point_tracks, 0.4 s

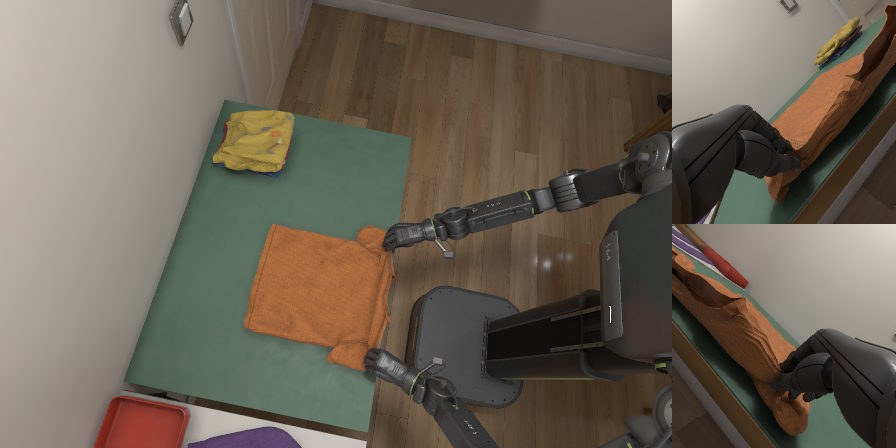R 153 68 1187, -56 37 74, -82 -8 -57, 0, tips 13 36 105, 18 45 106, 4 43 107, -10 38 103, -23 40 92. L 95 343 1080, -49 5 87, 70 62 36, 0, tips 15 -32 106, 17 -43 106, 4 -37 104, -11 -38 102, -23 -40 92. Base. Camera 1155, 7 -36 -93
0: (416.7, 231.7, 1.098)
1: (390.1, 246.6, 1.193)
2: (385.0, 246.3, 1.181)
3: (0.013, 0.036, 0.105)
4: (0.018, 0.045, 0.106)
5: (0.004, 0.043, 0.107)
6: (-0.010, 0.038, 0.103)
7: (-0.023, 0.040, 0.092)
10: (399.2, 364.4, 0.975)
11: (373.3, 354.9, 1.083)
12: (368.2, 351.1, 1.076)
13: (0.015, -0.032, 0.106)
14: (0.017, -0.043, 0.106)
15: (0.004, -0.037, 0.104)
16: (-0.011, -0.038, 0.102)
17: (-0.023, -0.040, 0.092)
base: (0.000, 0.000, 0.000)

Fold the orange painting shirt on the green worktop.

0: (418.6, 232.0, 1.103)
1: (390.9, 246.5, 1.196)
2: (386.0, 246.1, 1.184)
3: (0.016, 0.064, 0.093)
4: (0.016, 0.027, 0.098)
5: (0.004, 0.033, 0.102)
10: (400.8, 365.3, 0.977)
11: (373.7, 355.1, 1.084)
12: (368.8, 351.3, 1.076)
13: (0.016, -0.060, 0.093)
14: (0.016, -0.027, 0.098)
15: (0.004, -0.034, 0.101)
